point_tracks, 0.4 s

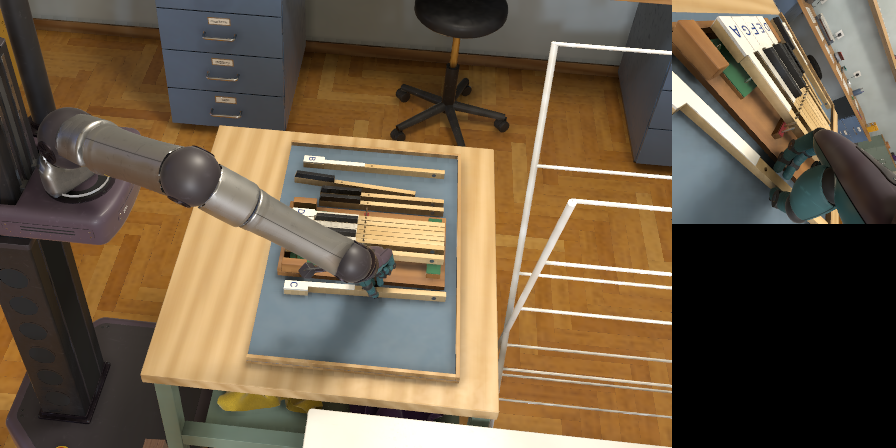R 82 132 1854, 28 69 67, 9 -71 69, 17, tips 15 31 124, 24 63 125, 6 62 125, -10 41 66, -21 39 60. Base. Camera 1456, 2 -70 -72
0: (358.8, 247.9, 1.773)
1: (373.6, 292.8, 1.841)
2: (374.5, 279.4, 1.867)
3: (0.015, 0.031, 0.124)
4: (0.024, 0.063, 0.125)
5: (0.006, 0.062, 0.125)
6: (-0.010, 0.041, 0.066)
7: (-0.021, 0.039, 0.060)
base: (0.000, 0.000, 0.000)

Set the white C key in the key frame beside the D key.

0: (358.7, 250.0, 1.779)
1: (373.5, 294.6, 1.847)
2: (374.5, 281.4, 1.872)
3: (0.015, 0.031, 0.125)
4: (0.023, 0.062, 0.125)
5: (0.007, 0.062, 0.125)
